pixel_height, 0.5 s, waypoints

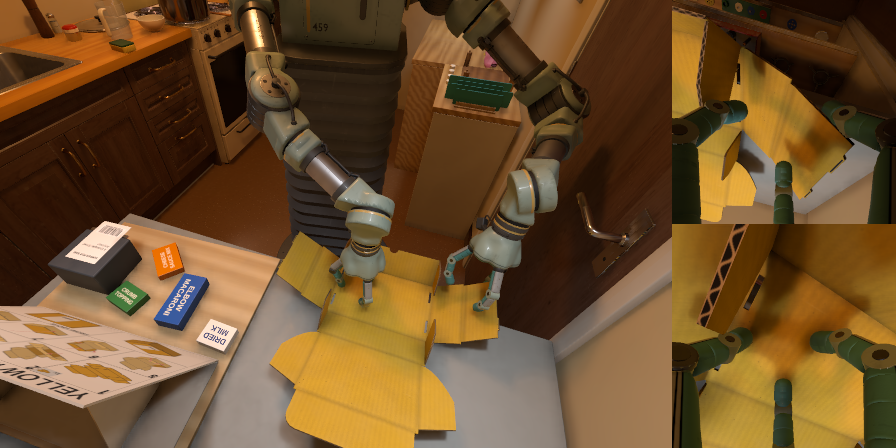R 70 632 407, -1 100 0, 96 1 -30, 56, tips 0 -40 146, 29 17 145, -30 16 145. L 305 573 367, -19 95 -25, 88 28 38, 73, tips 0 45 146, 38 -22 147, -39 -23 147. Base. Camera 649, 2 72 70, 100 -3 0

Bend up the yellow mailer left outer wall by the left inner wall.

R357288006500500499505t500501501i504502502m497503502 L459272112510549495499t500498500i500500500m500500500
